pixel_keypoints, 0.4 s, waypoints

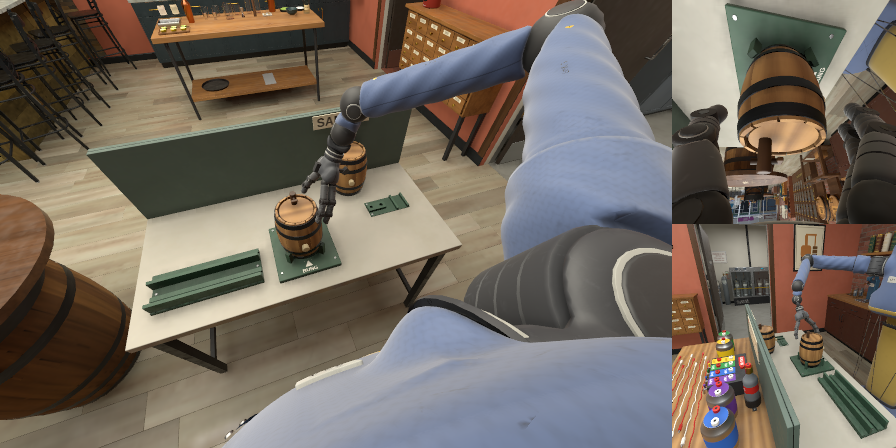R -81 -77 890, -39 76 52, 43 65 -63, 152, tips 0 -88 177, 15 89 177, -15 89 177. Base. Camera 890, 0 -62 -79

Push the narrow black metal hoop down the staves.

R475432499457455501475497499t500487496i500510496m500509496 B500500500
